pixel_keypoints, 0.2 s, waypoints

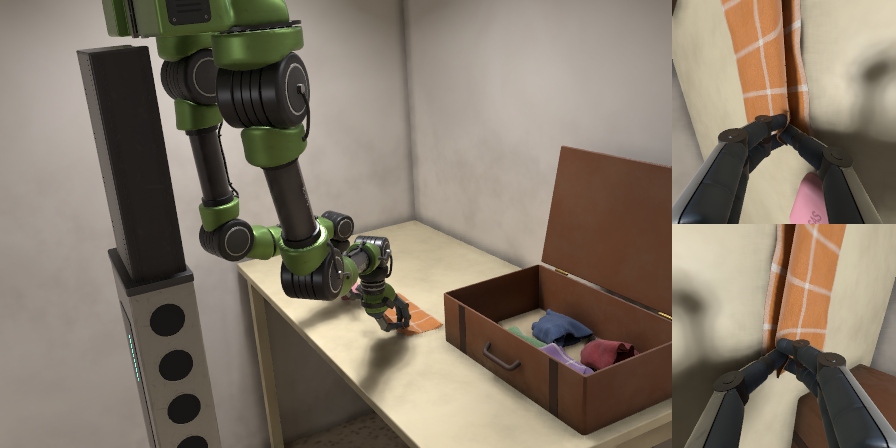R 167 252 1711, 54 59 60, 56 -79 27, 0, tips 0 -5 146, 12 1 147, -12 2 147. L 98 203 1883, 67 68 30, -73 67 12, 0, tips 0 3 145, 12 -4 147, -12 -4 147. Base. Camera 815, -9 -95 -31

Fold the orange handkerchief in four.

R540610500561653499567640501t500518491i500486493m500485492 L505564500531609500536603500t500483491i500515492m500515492 B500500500
